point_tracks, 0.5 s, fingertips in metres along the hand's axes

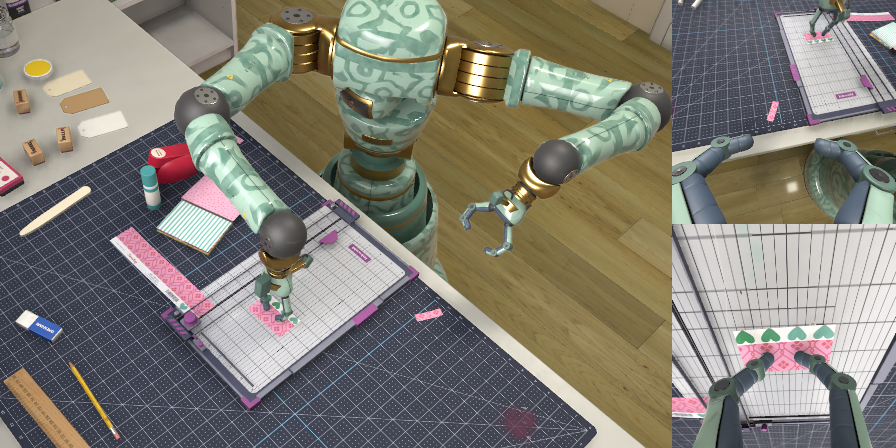R -99 137 1249, -14 70 70, 71 57 -42, 15, tips 0 -13 97, 0 13 97. L 211 28 1224, -66 69 30, -48 -69 54, 42, tips 0 27 84, 0 -26 85. Camera 1838, 5 -64 -77
0: (279.0, 258.8, 1.165)
1: (264.2, 303.2, 1.256)
2: (279.4, 317.0, 1.241)
3 thumb: (0.000, -0.013, 0.097)
4 index: (0.000, 0.013, 0.097)
10: (529.4, 186.0, 1.188)
11: (461.1, 227.1, 1.241)
12: (484.1, 255.3, 1.208)
13 thumb: (0.000, 0.027, 0.084)
14 index: (0.000, -0.026, 0.085)

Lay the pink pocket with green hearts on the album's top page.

0: (322.0, 241.0, 1.190)
1: (307.6, 283.0, 1.286)
2: (323.4, 296.9, 1.271)
4 index: (0.000, 0.014, 0.097)
10: (529.5, 186.1, 1.188)
11: (461.1, 227.2, 1.241)
12: (484.2, 255.5, 1.208)
